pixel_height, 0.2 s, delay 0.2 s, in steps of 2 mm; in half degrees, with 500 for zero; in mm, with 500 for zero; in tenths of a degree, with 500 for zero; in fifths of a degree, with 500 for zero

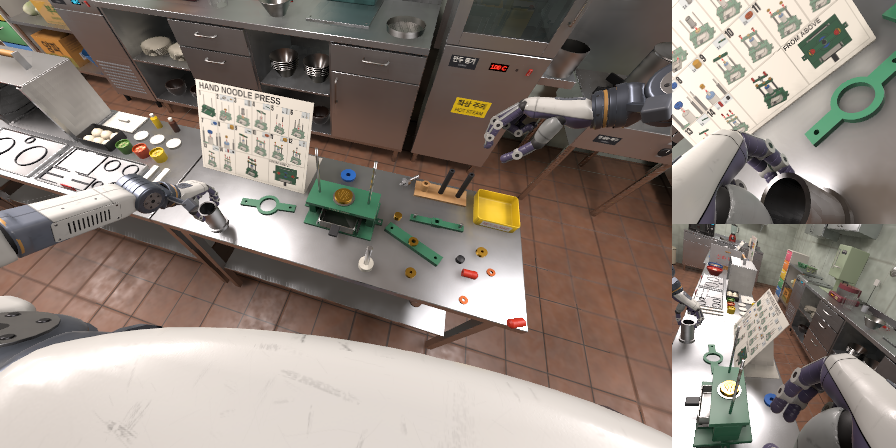R 327 356 401, -43 90 -8, -66 -26 70, 26, tips 15 26 124, 24 67 125, 7 67 125, -10 40 66, -21 39 60. L -393 645 457, -1 100 0, -29 0 -96, 48, tips 15 -14 124, 24 -77 125, 6 -77 125, -10 -40 62, -21 -39 56. Base. Head 9 58. Camera 1501, 0 85 53, 100 0 0

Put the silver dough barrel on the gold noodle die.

R498148572500500500501t500500500i500500500m500500500r500500500l500500500 L206205444501502499485t503467492i498517497m500517496r500499495l501500497 B500500500 E500500
